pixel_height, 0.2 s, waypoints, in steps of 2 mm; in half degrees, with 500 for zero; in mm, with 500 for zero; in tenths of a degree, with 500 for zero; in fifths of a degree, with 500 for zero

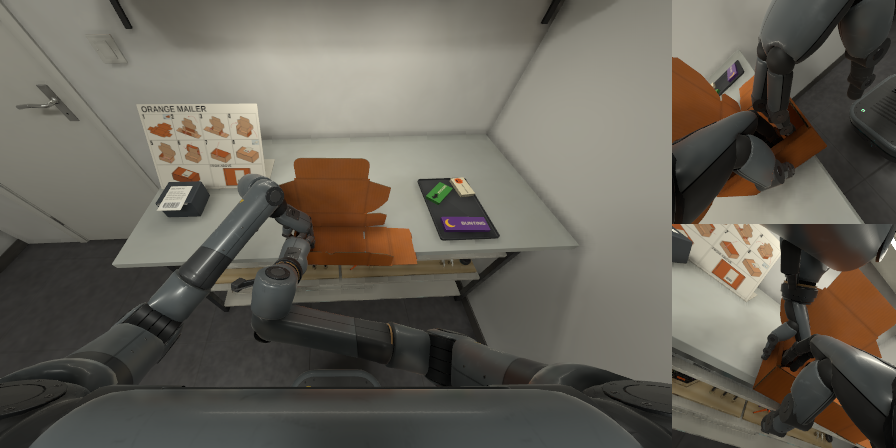R -108 552 304, 3 97 24, 13 -24 96, 76, tips 17 0 123, 28 92 125, 6 93 124, -17 94 121. L -121 589 390, -14 99 0, -99 -14 1, 4, tips 16 -37 123, 24 -57 124, 6 -57 122, -14 -58 120. Base. Head 0 52. Camera 1444, 0 79 62, 100 0 0

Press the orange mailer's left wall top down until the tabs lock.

R295257451500499500501t500500500i500500500m500500500r500501500 L296241426500500500496t505477491i500511496m500510495r500501500 B500500500 E500500
